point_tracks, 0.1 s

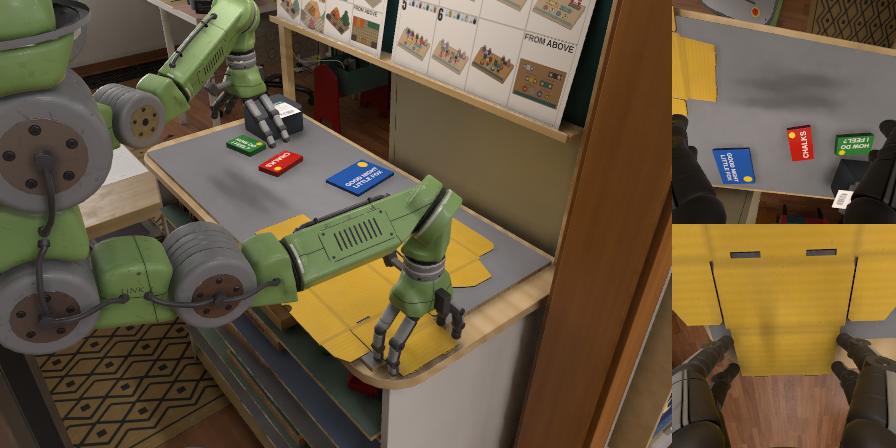R 130 189 954, 2 83 56, 82 -34 46, 115, tips 19 -64 146, 18 67 146, -18 66 146, -18 -63 147. L -187 -198 1299, 2 83 56, -69 -39 61, 126, tips 18 101 127, 18 -102 129, -18 -102 129, -18 102 129. Base. Camera 718, -2 -83 -56
0: (421.2, 283.9, 0.886)
1: (383.6, 360.9, 0.923)
2: (448.1, 324.5, 0.985)
3: (0.019, -0.064, 0.146)
4: (0.018, 0.067, 0.146)
5: (-0.018, 0.066, 0.146)
6: (-0.018, -0.063, 0.147)
10: (242.3, 78.0, 1.232)
11: (228.5, 121.7, 1.344)
12: (269.5, 142.0, 1.255)
13: (0.018, 0.101, 0.127)
14: (0.018, -0.102, 0.129)
15: (-0.018, -0.102, 0.129)
16: (-0.018, 0.102, 0.129)
base: (0.000, 0.000, 0.000)

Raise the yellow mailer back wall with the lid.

0: (413.4, 292.1, 0.877)
1: (373.9, 365.6, 0.920)
2: (443.6, 335.9, 0.968)
3: (0.018, -0.064, 0.147)
4: (0.018, 0.062, 0.147)
5: (-0.018, 0.063, 0.146)
6: (-0.018, -0.064, 0.147)
10: (242.5, 78.0, 1.231)
11: (228.7, 121.6, 1.343)
12: (269.7, 142.0, 1.254)
14: (0.018, -0.103, 0.129)
15: (-0.018, -0.103, 0.129)
16: (-0.018, 0.103, 0.129)
